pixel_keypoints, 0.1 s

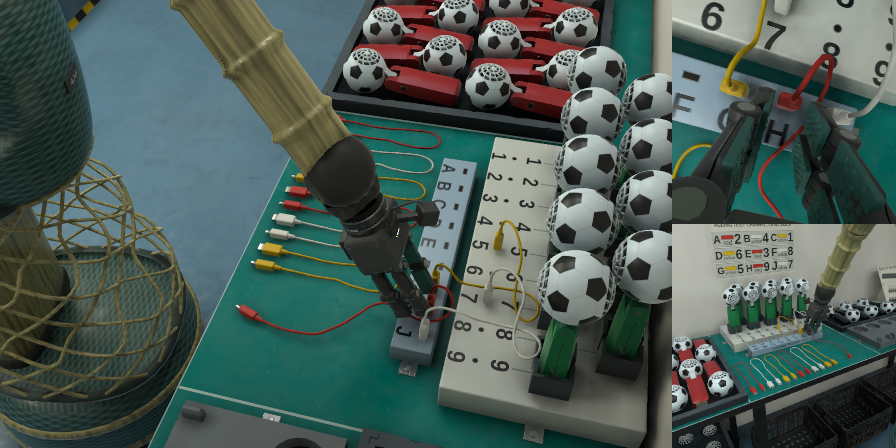R 105 97 1041, 44 70 57, -27 71 -66, 27. Camera 889, -5 -69 -73

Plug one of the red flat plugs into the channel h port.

R540513502579585500573621503
